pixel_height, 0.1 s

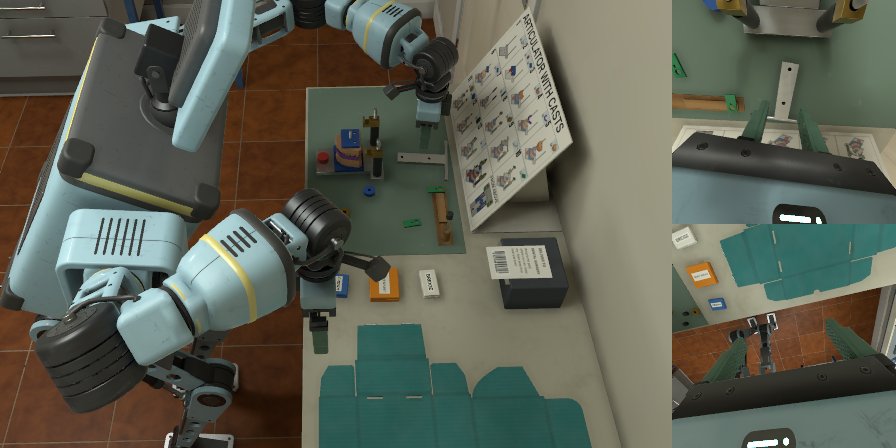R -36 928 582, 0 100 0, 2 0 -100, 110. L 180 1125 1158, -2 100 0, 15 0 99, 40. Base. Camera 1206, -1 78 63, 100 1 0

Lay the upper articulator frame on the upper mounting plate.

R320311278 L424145046501493499500 B500500500
